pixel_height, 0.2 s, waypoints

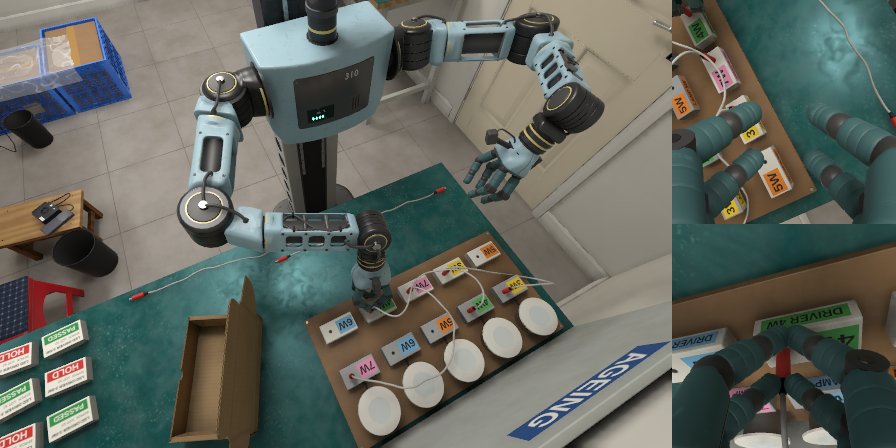R 96 757 194, 7 93 -37, 98 0 19, 0, tips 19 -3 132, 19 8 133, -19 8 130, -19 -10 130. L 329 585 402, -43 88 -17, 5 22 97, 28, tips 19 22 131, 19 -22 131, -19 -22 131, -19 22 131. Base. Camera 816, 2 88 47, 100 -2 0

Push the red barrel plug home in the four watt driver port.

R369299059502500501500t500494499i500501497m500503500r500498500 L477188231500500500499i500500500m500500500r500500500 B500500500
